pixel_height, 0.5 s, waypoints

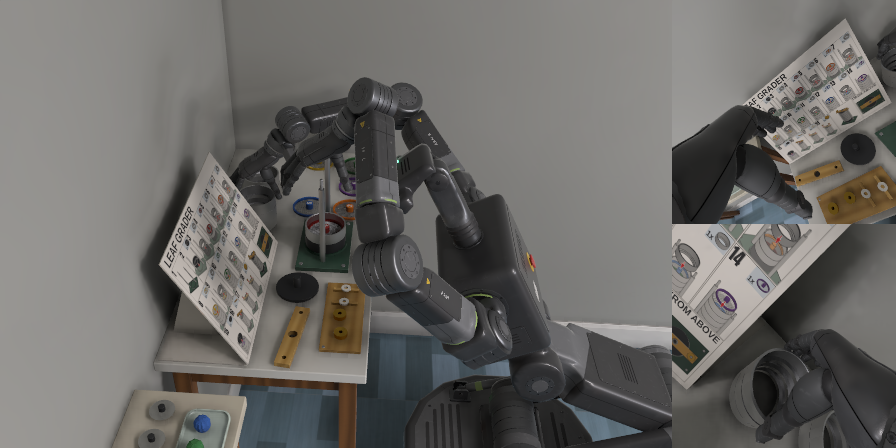R -210 1045 1555, 0 100 0, -99 0 -16, 96, tips 15 -12 123, 21 106 124, 4 104 125, -12 105 121, -28 100 105. L -38 782 1209, 0 100 0, 100 0 -8, 96, tips 15 12 123, 21 -106 124, 4 -106 125, -13 -107 122, -28 -104 102. Base. Camera 1132, 0 59 81, 100 0 0

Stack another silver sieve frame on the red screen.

R255198085500500500484t501550502i499478504m501487501r500494501l500500500 L317184350 B500500500
